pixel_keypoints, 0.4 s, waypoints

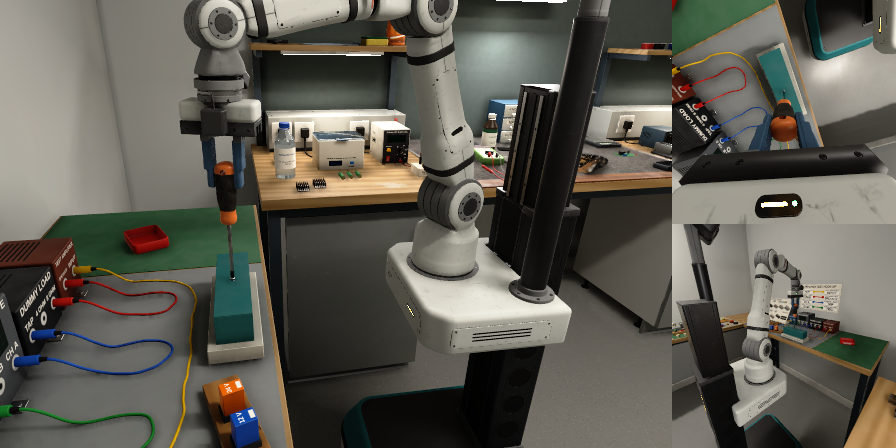R -173 -70 711, -3 92 39, 100 5 -6, 31. Base. Camera 481, 2 -92 -39

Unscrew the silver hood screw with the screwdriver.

R382321500378442477398432524 B500500500
